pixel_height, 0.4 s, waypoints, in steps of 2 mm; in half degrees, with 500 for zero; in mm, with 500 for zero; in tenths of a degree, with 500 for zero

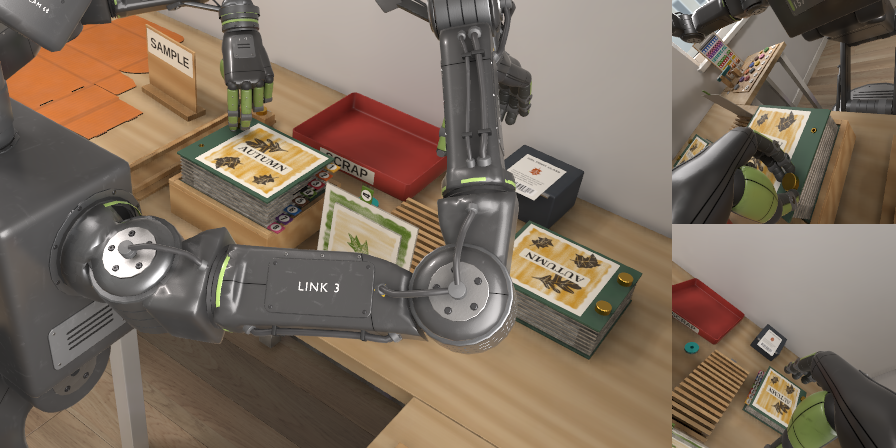R 202 528 880, -1 100 1, 60 0 80, 96, tips 15 -12 123, 21 106 124, 4 106 125, -13 107 122, -28 104 102. L -111 718 1183, 1 100 0, -24 0 97, 16, tips 15 -31 124, 24 -63 126, 6 -61 126, -10 -40 66, -22 -39 59. Base. Camera 1632, 4 62 79, 100 -7 0

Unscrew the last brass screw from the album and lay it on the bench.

R468127552t500500500 L235117457500441501484t502487496i499507498m500507497r500500497l501500497 B500500500
